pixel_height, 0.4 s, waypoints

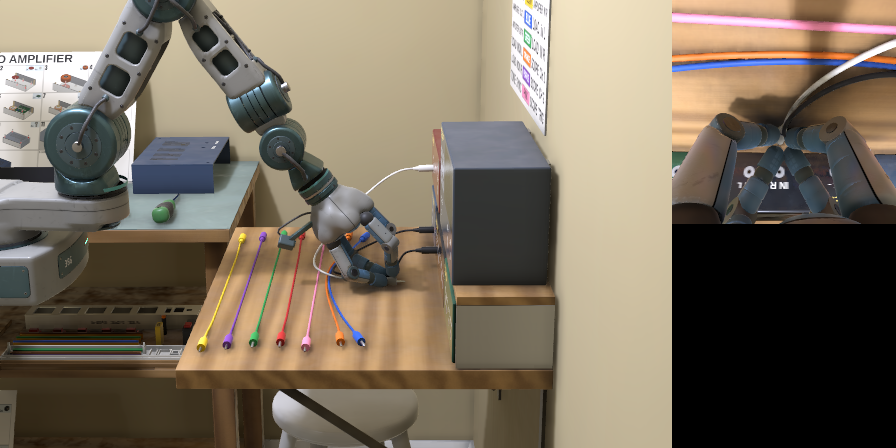R 70 581 1682, 60 80 1, 56 -43 71, 13, tips 0 -19 155, 14 0 154, 0 12 154, -13 0 154. Base. Camera 604, 0 29 96, 100 2 0

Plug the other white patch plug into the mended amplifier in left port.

R385268025500501500499t500501500i498500500m500499499r500500499 B500500500
